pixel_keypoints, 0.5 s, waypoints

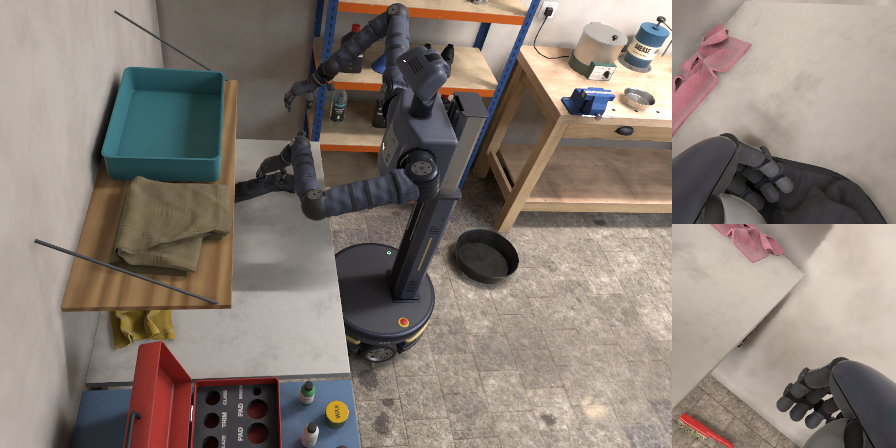R -156 -474 2197, -22 67 71, -96 0 -30, 55, tips 15 12 124, 21 82 125, 4 82 125, -13 82 122, -27 84 109. L -236 -166 2001, -7 68 73, 98 19 -9, 44, tips 15 -17 125, 21 -76 125, 4 -76 125, -12 -76 122, -27 -79 109. Base. Camera 2204, 13 -67 -73

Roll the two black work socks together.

R466290500t500500500i500500500m500501500r500500500l500499500 L438397500442434501434432499t501478496i500516498m500512499r500515500l500515500 B500500500
